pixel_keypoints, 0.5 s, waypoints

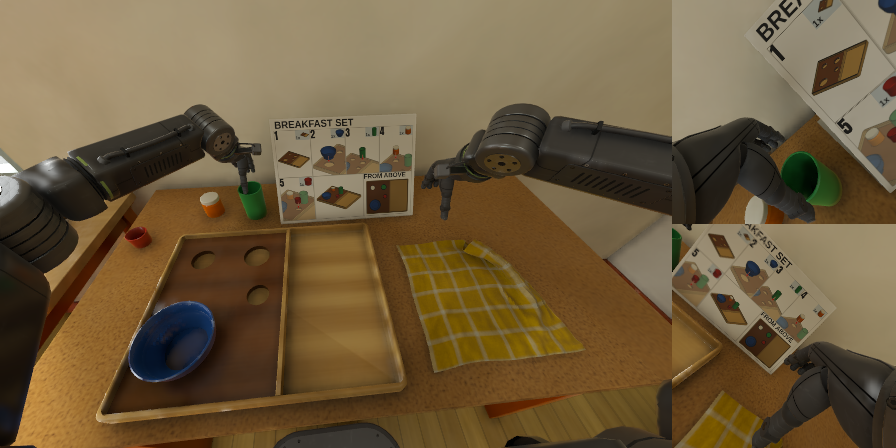R 207 -53 513, 0 70 71, -10 -71 70, 81, tips 13 -10 103, 18 89 104, 3 90 105, -11 90 102, -24 88 86. L -233 -120 650, 0 70 71, 9 71 -70, 81, tips 13 8 104, 17 -87 105, 3 -87 105, -11 -87 102, -24 -86 87. Base. Camera 504, 0 -70 -71

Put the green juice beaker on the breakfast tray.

R617382501 L404388543413461549418435527t500489500i500510500m501510500r500509500l501503501 B500500500
